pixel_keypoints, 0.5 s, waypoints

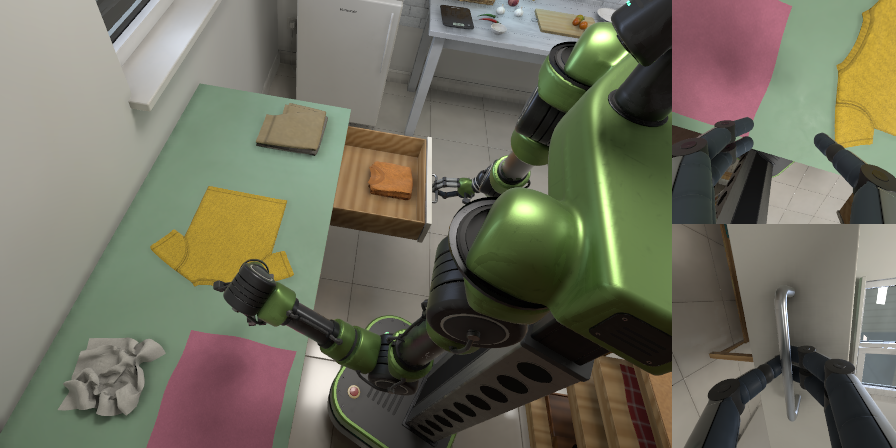R 383 -136 1540, -97 2 25, -21 -59 -78, 0, tips 0 -5 143, 12 5 146, -12 5 146. L -189 189 955, -10 57 82, -11 -82 56, 65, tips 0 42 145, 12 -41 146, -12 -41 146. Base. Camera 1190, 9 -57 -82

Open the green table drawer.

R629445500598453509597439492t500479502i500524500m500524500 L418582500421590502421643498t500500500i500499500m500499500 B500500500
